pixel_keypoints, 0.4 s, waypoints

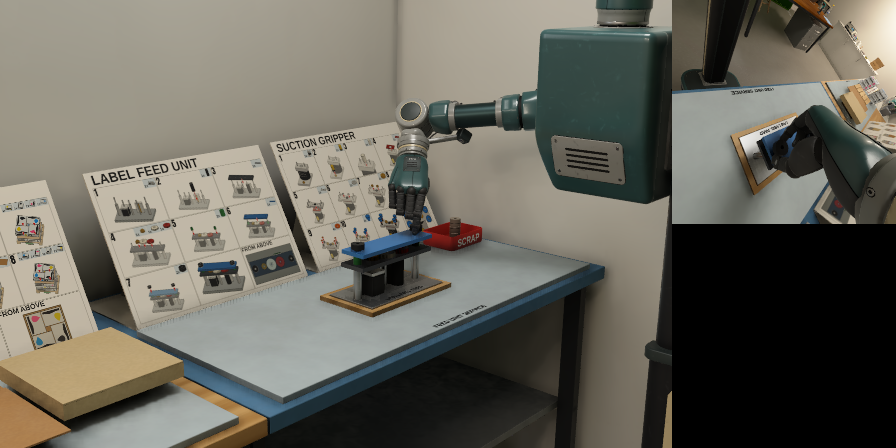R 159 3 1779, -2 96 26, -13 26 -96, 12, tips 15 28 125, 15 66 126, 7 43 74, -10 40 66, -21 38 59. Base. Camera 597, 0 -97 -26

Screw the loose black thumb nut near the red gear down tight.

R580413500577499496581503503t501517495i502483495m500500497r500500497l501500497 B500500500
